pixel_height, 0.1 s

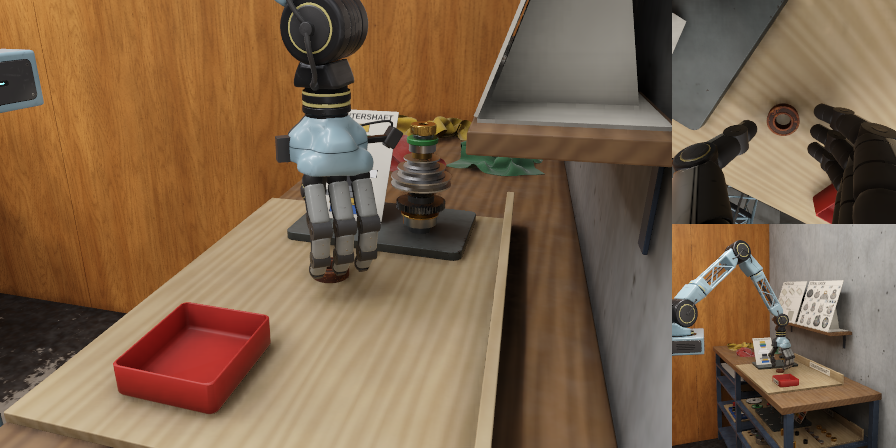R -14 314 722, -1 100 1, 31 1 -95, 73, tips 0 -49 176, 30 47 178, 0 47 178, -30 47 178. Camera 373, -1 37 93, 100 2 0

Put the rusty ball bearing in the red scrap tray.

R328245056499500500499t500502500i500499500m500498500r500499500
